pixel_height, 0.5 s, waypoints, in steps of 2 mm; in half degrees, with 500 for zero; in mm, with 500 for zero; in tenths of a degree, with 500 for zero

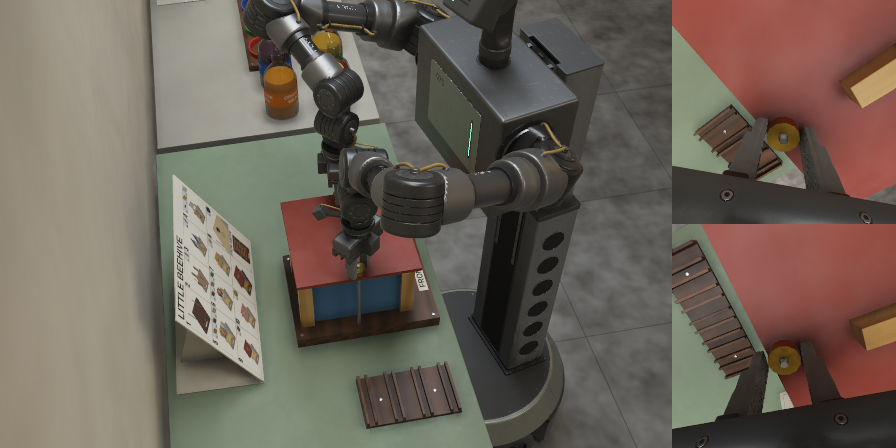R -34 1389 1388, 0 100 0, 2 0 -100, 33. L 5 1389 1167, 0 100 0, 63 0 78, 33. Base. Camera 2382, -2 73 68, 100 3 0

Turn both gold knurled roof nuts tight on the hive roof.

R338192496500535500467 L357266496500535500467
